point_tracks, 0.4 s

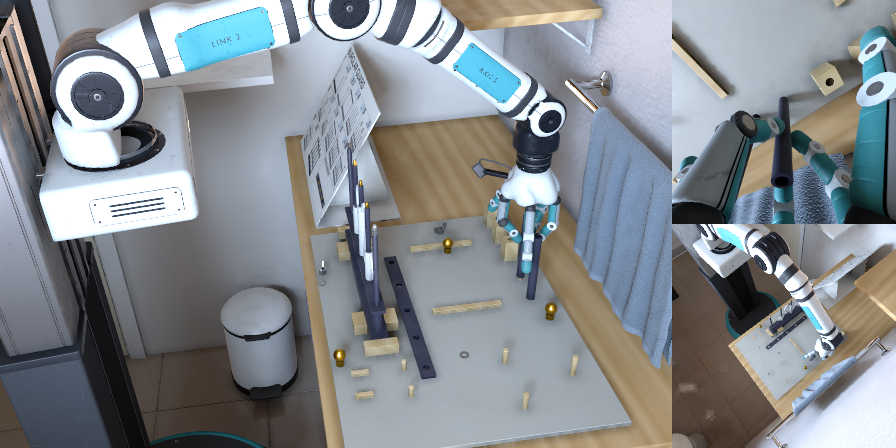R 353 21 1347, 5 83 56, 99 -11 7, 11, tips 0 -13 146, 99 -32 140, 8 10 146, -9 12 146, -100 -33 140. Camera 1635, -6 -83 -55
0: (530.5, 178.8, 1.280)
1: (516.0, 235.2, 1.346)
2: (532.2, 233.4, 1.348)
3: (0.000, -0.013, 0.146)
4: (0.099, -0.032, 0.140)
5: (0.008, 0.010, 0.146)
6: (-0.009, 0.012, 0.146)
7: (-0.100, -0.033, 0.140)

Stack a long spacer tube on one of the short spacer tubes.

0: (529.6, 145.4, 1.238)
1: (518.2, 205.1, 1.304)
2: (529.0, 203.7, 1.305)
3: (0.000, -0.004, 0.141)
4: (0.093, -0.030, 0.144)
5: (0.002, 0.004, 0.142)
6: (-0.003, 0.004, 0.141)
7: (-0.094, -0.031, 0.143)
